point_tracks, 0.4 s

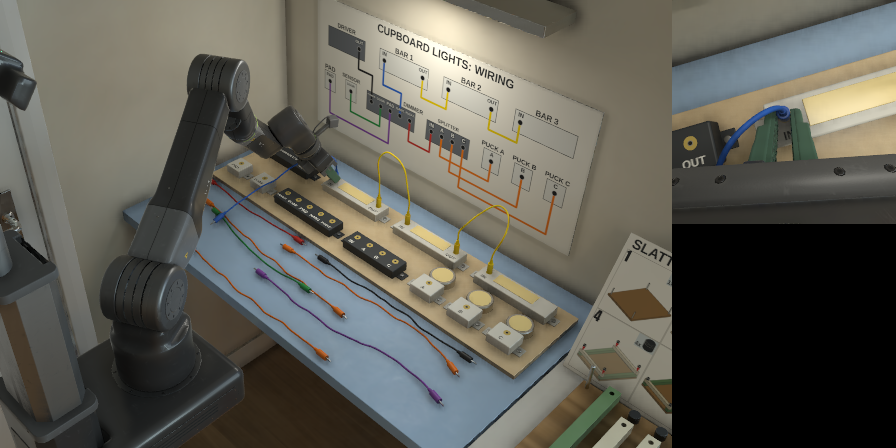R -8 -123 2073, 45 48 75, 54 52 -66, 12. Camera 1233, 1 -79 -61
0: (309.5, 148.8, 1.983)
1: (328.6, 171.7, 2.084)
2: (335.3, 177.8, 2.062)

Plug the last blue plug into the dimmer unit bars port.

0: (307.9, 146.7, 1.976)
1: (325.7, 168.8, 2.081)
2: (335.0, 177.2, 2.052)
